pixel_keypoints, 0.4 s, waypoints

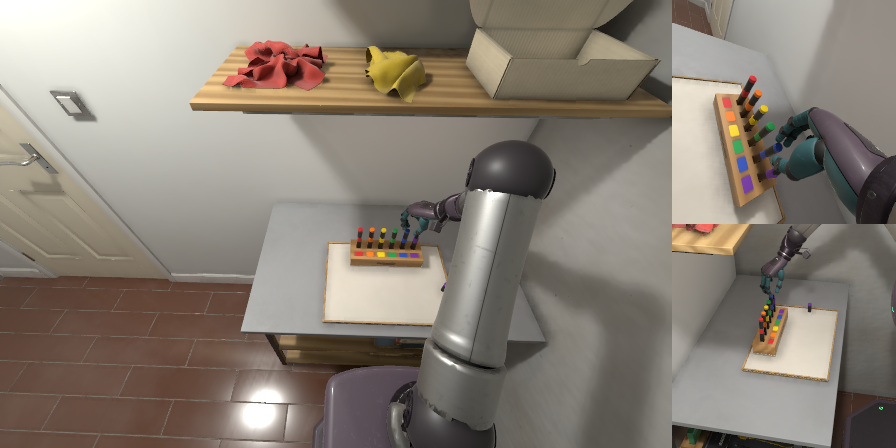R 252 17 897, -6 61 79, -68 -60 42, 20, tips 15 29 124, 24 64 125, 6 64 125, -10 41 63, -22 40 56. Base. Camera 867, 0 -65 -76

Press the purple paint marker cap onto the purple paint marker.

R615497431607543431595526442t500496500i500504500m500504500r500500503l500500503 B500500500
